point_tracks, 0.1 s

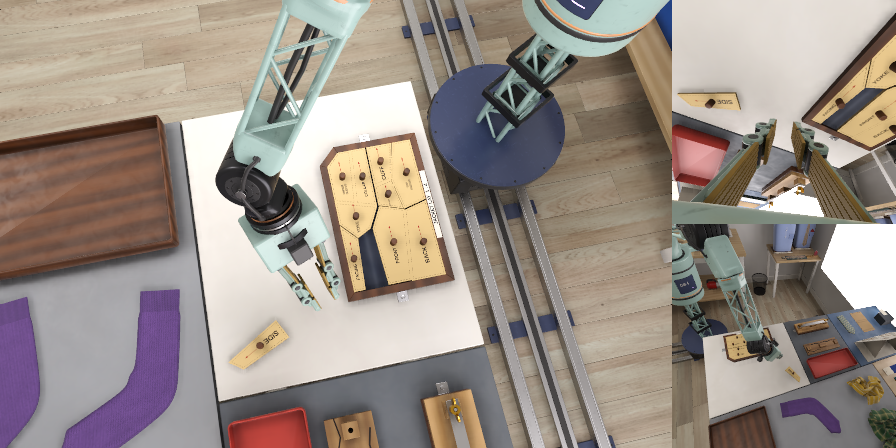R -29 135 950, 28 64 72, 84 -53 14, 30. Base. Camera 1033, 2 -27 -96
0: (299.9, 255.8, 0.864)
1: (309.5, 298.8, 0.946)
2: (330.9, 284.9, 0.953)
base: (0.000, 0.000, 0.000)

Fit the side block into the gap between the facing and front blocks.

0: (276.3, 273.4, 0.856)
1: (286.0, 316.8, 0.936)
2: (308.4, 303.6, 0.943)
